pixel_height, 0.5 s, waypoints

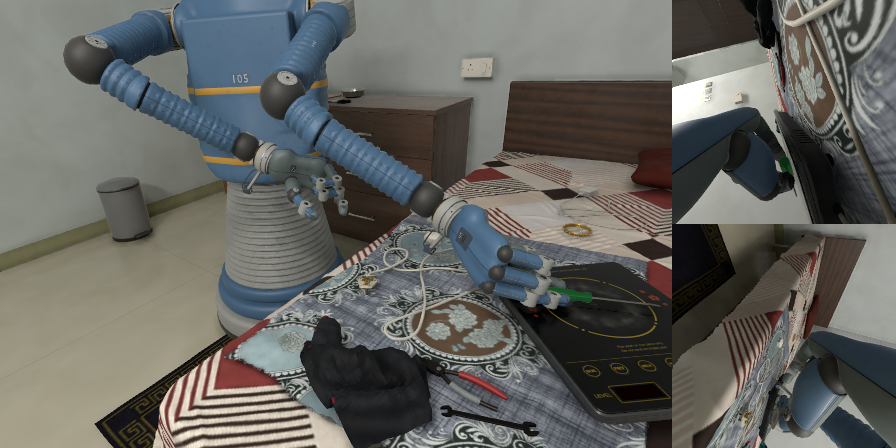R -47 388 943, 40 40 -82, 87 11 48, 37, tips 27 31 198, 27 118 200, 11 70 120, -19 65 106. L 384 436 604, 90 32 -29, 30 1 95, 4, tips 27 -54 198, 29 -96 201, 11 -72 101, -19 -69 90. Camera 518, -3 41 91, 100 6 0

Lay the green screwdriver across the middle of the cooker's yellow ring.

R326210131500500500499t500499500i500500501m500501500r500500500 L554290081500500500496t501487497i502512497m500500500r500500500
